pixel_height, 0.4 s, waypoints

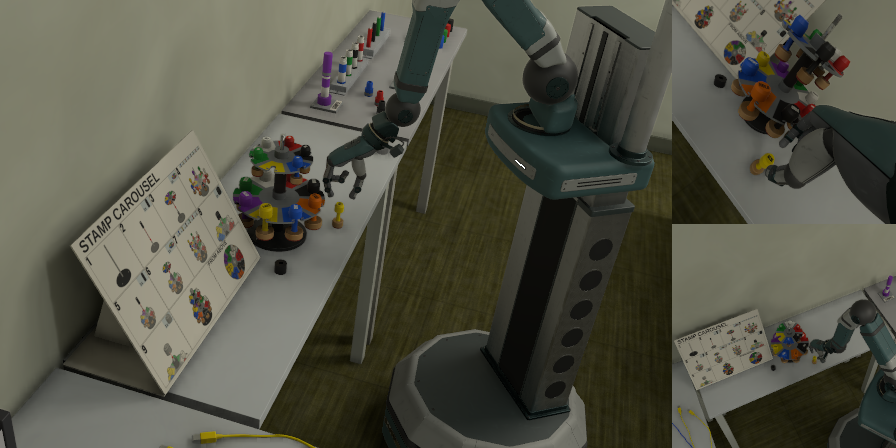R 98 982 1601, 0 100 -9, -100 0 4, 20, tips 15 23 124, 15 71 125, 6 43 74. Base. Camera 1071, 5 55 83, 100 -9 0

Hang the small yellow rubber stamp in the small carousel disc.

R339203060500499500492t500505500i500493500m500500500 B500500500
